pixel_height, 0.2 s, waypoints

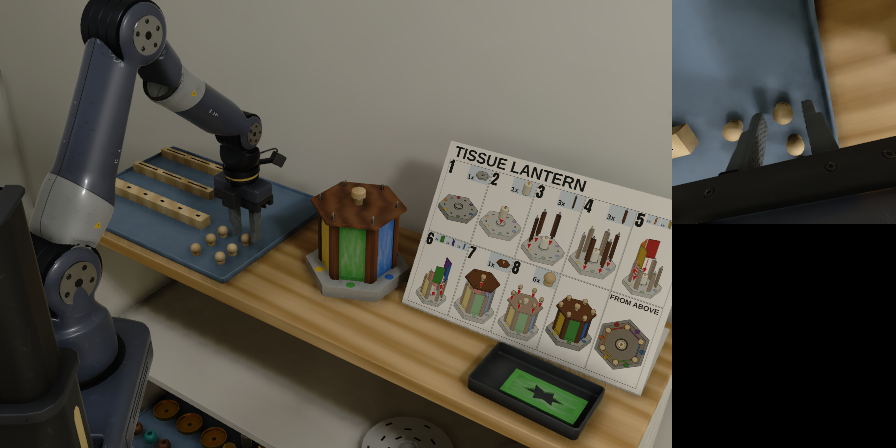R -174 808 1269, 0 100 0, 82 0 -57, 38. Base. Camera 842, 0 53 85, 100 -1 0

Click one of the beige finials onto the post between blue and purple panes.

R246236023
